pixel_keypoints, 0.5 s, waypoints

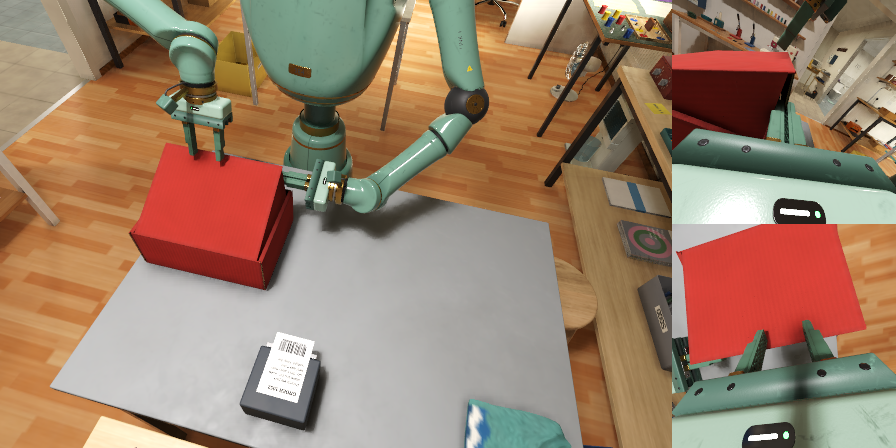R -281 -157 802, -12 76 63, -97 -22 9, 50. L -129 -109 863, -98 -21 8, 22 -89 40, 2. Base. Camera 784, 6 -62 -79

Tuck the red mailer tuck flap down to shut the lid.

R367320525 L494451514447428517443443510 B500500500
